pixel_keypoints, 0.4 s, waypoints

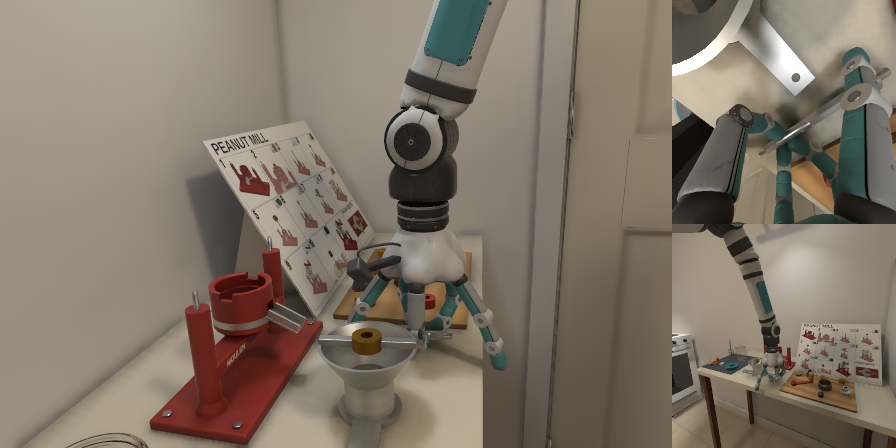R 112 145 603, 6 96 27, 33 -27 90, 9, tips 0 -12 133, 96 -31 142, 7 10 132, -7 10 132, -90 -29 145. Base. Camera 320, -6 -96 -27

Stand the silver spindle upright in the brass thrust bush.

R581499488581643496583632482t500505496i498500501m499495497r500496499l500500500
